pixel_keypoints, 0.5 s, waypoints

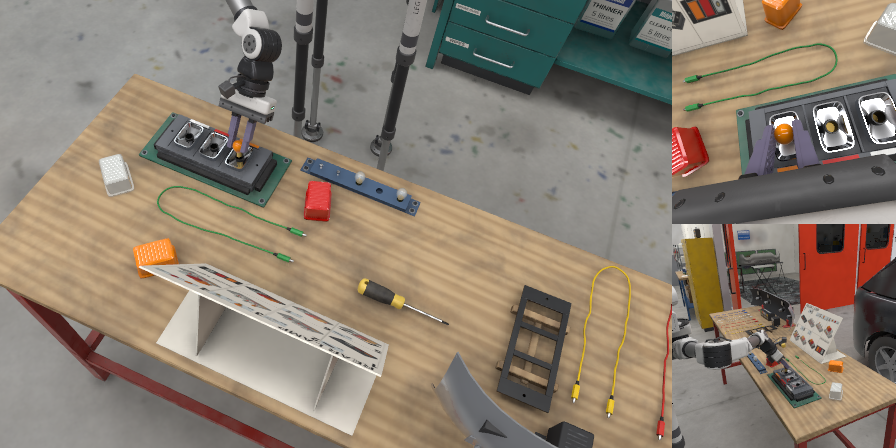R -218 -178 1268, -29 86 42, -92 -38 14, 22. Base. Camera 1106, 8 -51 -86

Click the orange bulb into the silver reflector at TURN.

R414309508406387509399383507 B500500500
